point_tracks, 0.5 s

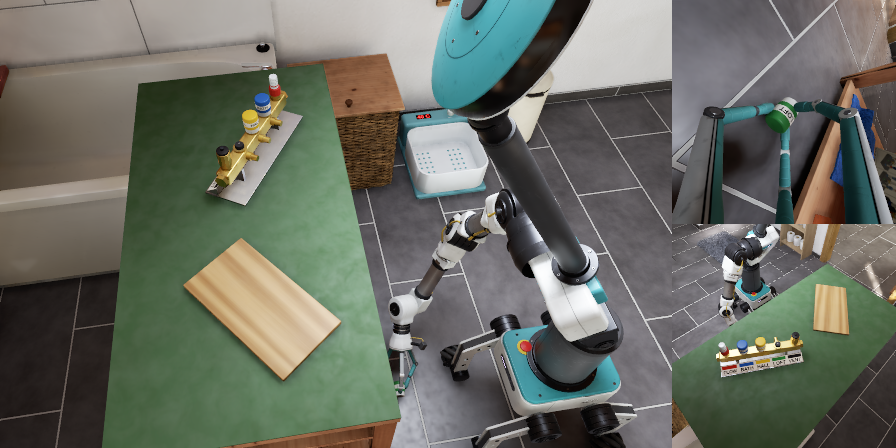R 222 571 1853, -1 99 15, -88 6 -47, 35, tips 0 -23 198, 21 12 199, -21 14 199. Base. Camera 1891, -1 -59 -81
0: (399.6, 353.7, 1.835)
1: (405.0, 384.7, 1.866)
2: (392.0, 387.9, 1.840)
3: (0.000, -0.023, 0.198)
4: (0.021, 0.012, 0.199)
5: (-0.021, 0.014, 0.199)
base: (0.000, 0.000, 0.000)

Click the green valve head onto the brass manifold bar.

0: (408.1, 330.9, 1.743)
1: (409.9, 363.8, 1.775)
2: (402.7, 367.2, 1.746)
3: (0.000, -0.004, 0.192)
4: (-0.003, -0.002, 0.190)
5: (0.004, -0.005, 0.189)
